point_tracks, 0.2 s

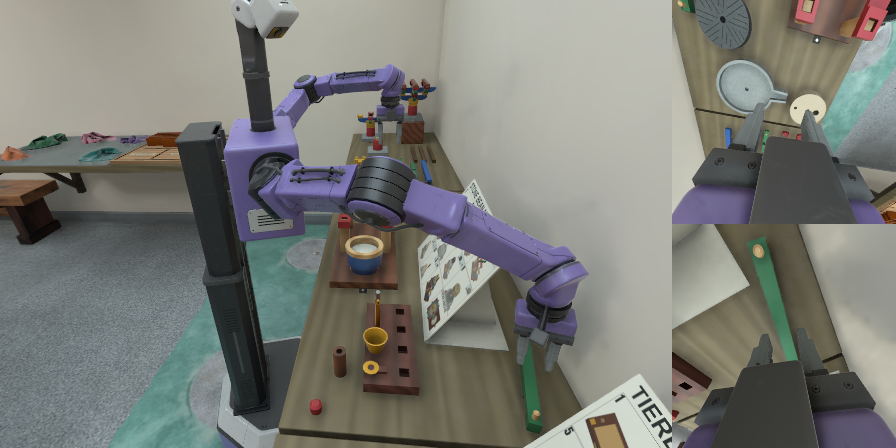R 394 266 699, 9 89 46, 91 12 -41, 38. L 195 -306 1289, 4 88 48, -100 0 9, 54. Base. Camera 1434, -4 -88 -47
0: (544.9, 310.6, 0.644)
1: (517.4, 353.5, 0.710)
2: (550.6, 361.5, 0.687)
10: (389.3, 105.2, 1.232)
11: (378.2, 139.5, 1.292)
12: (398.6, 139.1, 1.286)
base: (0.000, 0.000, 0.000)

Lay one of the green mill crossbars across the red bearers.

0: (547.1, 313.3, 0.648)
1: (516.5, 355.1, 0.715)
2: (548.9, 362.5, 0.696)
